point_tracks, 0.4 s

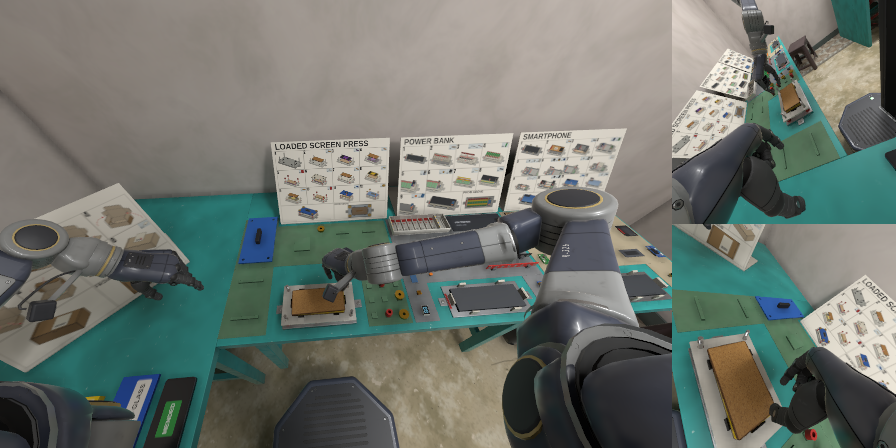R -3 157 618, -3 69 72, -63 -57 52, 18, tips 15 23 124, 15 67 125, 6 44 74, -10 40 66, -21 39 59. L -367 156 522, 1 65 76, -97 20 -16, 51, tips 15 -2 124, 15 -92 126, 6 -44 74, -10 -40 66, -21 -39 59. Base. Camera 666, 0 -65 -76
0: (335.1, 254.2, 0.531)
1: (338.2, 284.7, 0.608)
2: (329.6, 275.1, 0.628)
3: (0.015, 0.023, 0.124)
4: (0.015, 0.067, 0.125)
5: (0.006, 0.044, 0.074)
6: (-0.010, 0.040, 0.066)
7: (-0.021, 0.039, 0.059)
10: (143.8, 263.8, 0.431)
11: (160.9, 293.9, 0.516)
12: (193.8, 286.4, 0.527)
13: (0.015, -0.002, 0.124)
14: (0.015, -0.092, 0.126)
15: (0.006, -0.044, 0.074)
16: (-0.010, -0.040, 0.066)
17: (-0.021, -0.039, 0.059)
base: (0.000, 0.000, 0.000)

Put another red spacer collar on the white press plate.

0: (344.0, 247.2, 0.544)
1: (347.3, 277.6, 0.621)
2: (336.8, 271.3, 0.635)
3: (0.014, 0.025, 0.124)
4: (0.015, 0.069, 0.125)
5: (0.006, 0.044, 0.075)
6: (-0.010, 0.041, 0.066)
7: (-0.021, 0.039, 0.060)
10: (143.9, 263.8, 0.431)
11: (160.9, 293.9, 0.516)
12: (193.8, 286.5, 0.527)
13: (0.015, -0.001, 0.124)
16: (-0.010, -0.040, 0.065)
17: (-0.022, -0.040, 0.059)
